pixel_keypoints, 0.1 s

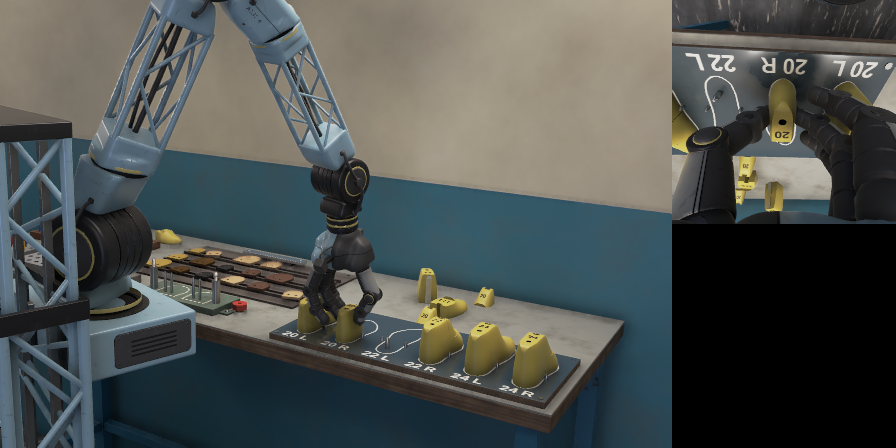R 22 171 1589, 5 93 37, -85 -15 50, 23, tips 0 -26 176, 30 34 178, 0 20 179, -30 33 178. Base. Camera 594, 3 -97 -23

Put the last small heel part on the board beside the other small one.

R507546500524634496496624504t500484499i500500500m500510500r500500500
